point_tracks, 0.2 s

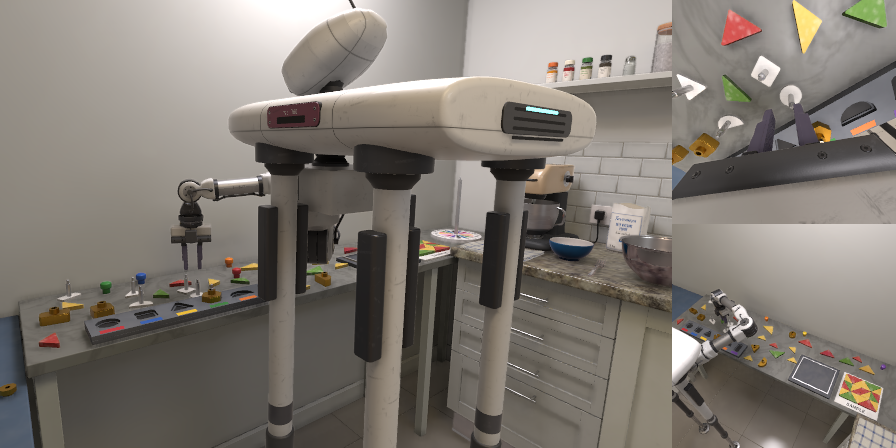R -430 123 1227, -2 98 18, 96 -3 29, 27. Base. Camera 1320, 2 -98 -19
0: (190.3, 224.7, 1.206)
1: (183.4, 264.4, 1.220)
2: (200.1, 263.5, 1.234)
base: (0.000, 0.000, 0.000)

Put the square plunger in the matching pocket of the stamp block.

0: (184.7, 226.9, 1.234)
1: (178.1, 265.7, 1.249)
2: (194.5, 264.7, 1.264)
